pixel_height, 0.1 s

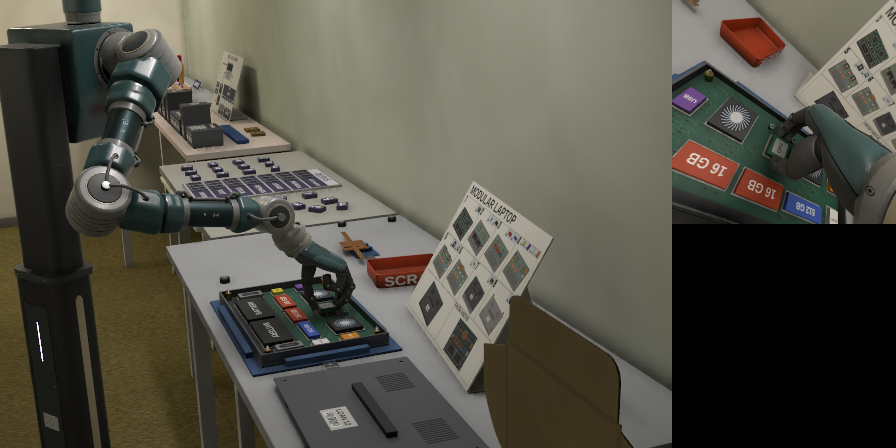R -47 665 1743, 0 100 0, 95 0 32, 31, tips 16 23 125, 24 69 126, 7 69 125, -10 42 58, -22 41 53. Base. Camera 704, -1 28 96, 100 4 0

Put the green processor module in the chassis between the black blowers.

R326303036499498499485t500506499i500497499m500497499r500500500l501499501 B500500500
